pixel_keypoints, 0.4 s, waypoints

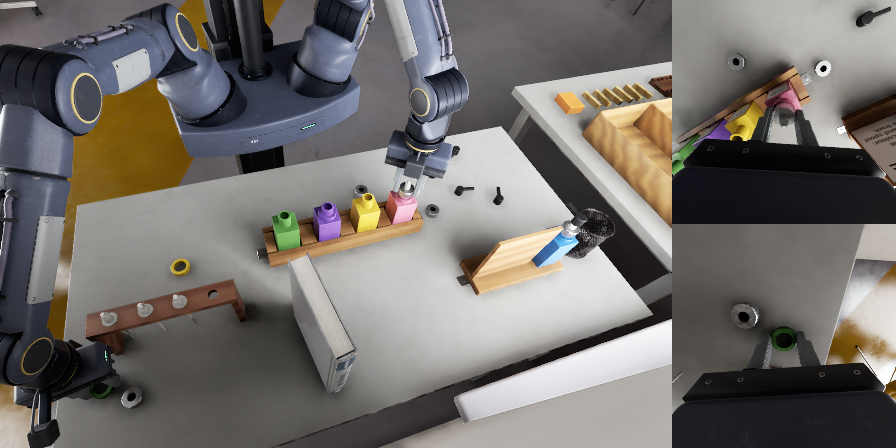R -400 275 609, -5 56 83, -90 33 -28, 35. L 147 -75 742, -5 56 83, 95 29 -13, 30. Base. Camera 693, 5 -56 -83

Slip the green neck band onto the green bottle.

R223717500280730498250749502 L583381500575455493563436508 B500500500
